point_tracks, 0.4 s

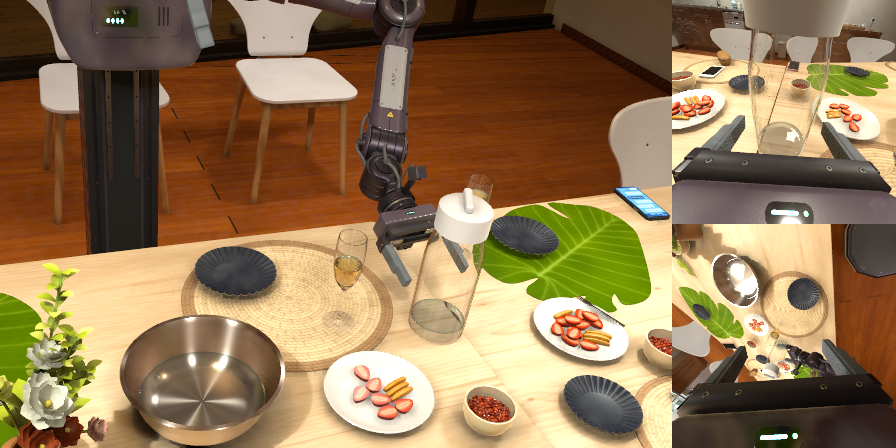R -195 -276 1106, 22 92 32, -20 -28 94, 108. L 165 78 1260, 40 78 -48, -87 16 -47, 110. Camera 813, 13 -83 -54
0: (179.0, -48.5, 1.067)
1: (204.5, 38.0, 1.046)
2: (201.0, 34.0, 1.166)
10: (401.2, 214.5, 1.317)
11: (401.1, 277.4, 1.229)
12: (463.7, 262.4, 1.290)

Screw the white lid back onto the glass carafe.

0: (178.9, -48.7, 1.067)
1: (204.3, 37.8, 1.046)
2: (200.9, 33.8, 1.166)
10: (385.6, 175.3, 1.341)
11: (384.3, 234.1, 1.253)
12: (446.7, 221.5, 1.313)
